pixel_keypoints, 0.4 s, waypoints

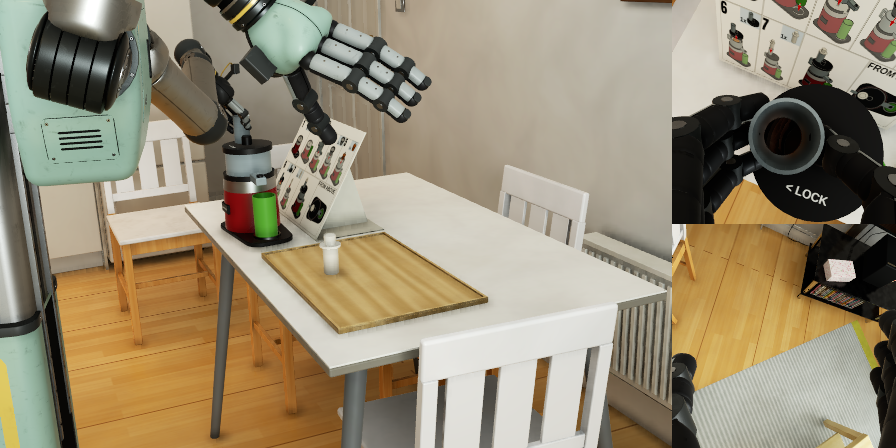R 28 -115 884, 69 64 32, 54 -17 -82, 126, tips 0 -75 145, 23 74 147, 0 74 147, -23 74 147. L -253 -265 2236, 46 66 60, 66 20 -73, 36, tips 0 28 145, 23 -19 146, 0 -25 146, -23 -19 146. Base. Camera 680, -5 -95 -30

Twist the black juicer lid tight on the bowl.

R445211500 L379298501416352492394346508t500535504i500437498m500465504r500434495 B500500500
